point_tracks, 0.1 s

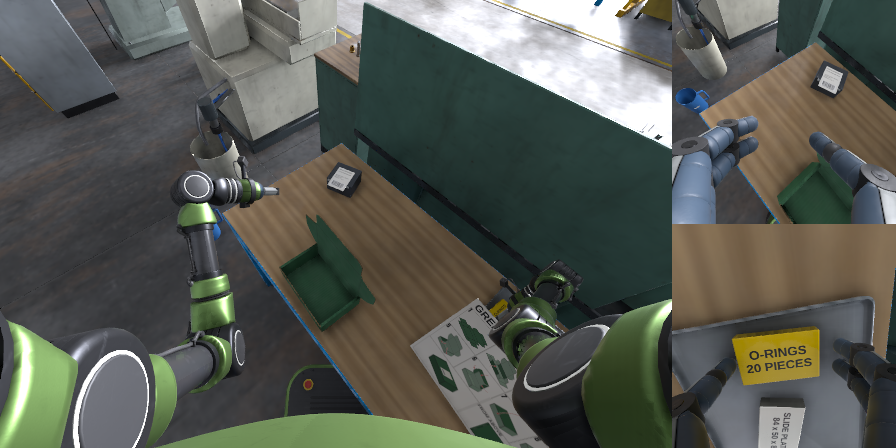R 573 295 941, 5 50 86, 81 -52 25, 98, tips 0 -58 146, 12 57 147, -12 57 147. L -217 -99 815, 12 -13 98, 99 5 -11, 51, tips 0 35 145, 12 -34 147, -12 -34 146. Base. Head 0 58. Camera 1804, 0 -53 -85
0: (522.5, 300.8, 0.837)
1: (492.0, 320.5, 0.926)
2: (515.0, 299.5, 0.955)
3: (0.000, -0.058, 0.146)
4: (0.012, 0.057, 0.147)
5: (-0.012, 0.057, 0.147)
10: (243.1, 190.1, 0.697)
11: (273.1, 189.8, 0.811)
12: (249.8, 188.9, 0.819)
13: (0.000, 0.035, 0.145)
14: (0.012, -0.034, 0.147)
15: (-0.012, -0.034, 0.146)
base: (0.000, 0.000, 0.000)
head: (0.000, 1.012)

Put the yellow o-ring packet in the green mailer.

0: (521.8, 301.1, 0.845)
1: (492.9, 319.3, 0.933)
2: (511.1, 302.5, 0.961)
3: (0.000, -0.048, 0.146)
4: (0.012, 0.046, 0.147)
5: (-0.012, 0.047, 0.147)
10: (243.0, 190.2, 0.697)
11: (273.0, 190.0, 0.811)
12: (249.6, 189.0, 0.819)
14: (0.012, -0.034, 0.146)
15: (-0.012, -0.034, 0.147)
head: (-0.002, 1.013)
